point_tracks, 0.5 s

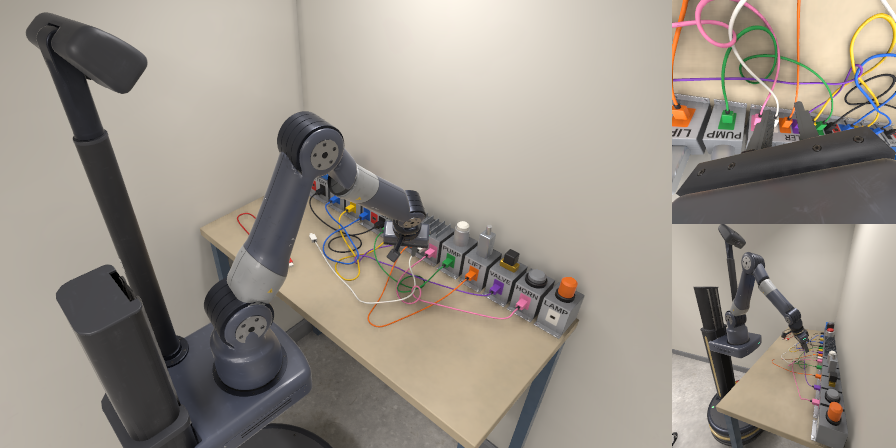R 186 72 1299, 10 48 87, -98 -9 16, 32. Base. Camera 939, -3 -80 -60
0: (405.6, 228.9, 1.194)
1: (414.3, 250.7, 1.295)
2: (394.9, 248.8, 1.304)
base: (0.000, 0.000, 0.000)

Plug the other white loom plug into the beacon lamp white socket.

0: (361.2, 214.3, 1.261)
1: (367.9, 234.8, 1.368)
2: (349.6, 236.0, 1.365)
